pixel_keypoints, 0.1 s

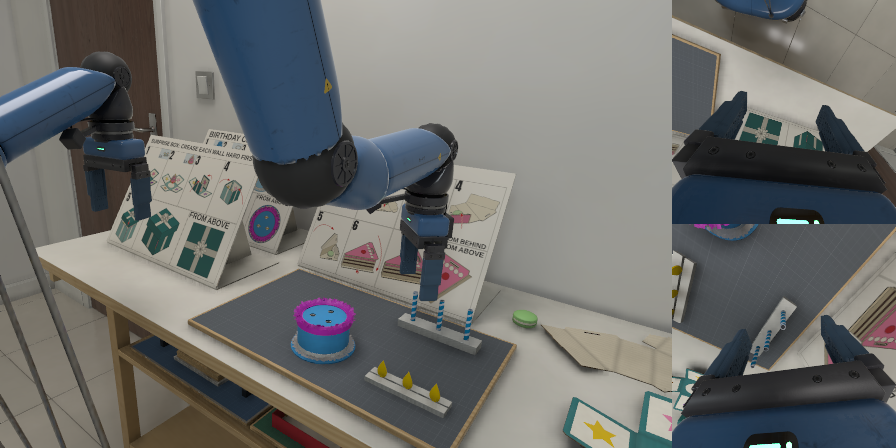R 139 94 747, -4 95 30, -16 -30 94, 94. L -385 -29 782, -5 95 30, -91 -16 37, 94. Base. Camera 413, 4 -95 -30

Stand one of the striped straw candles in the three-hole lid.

R587488502587604529573575478 L278373500 B500500500
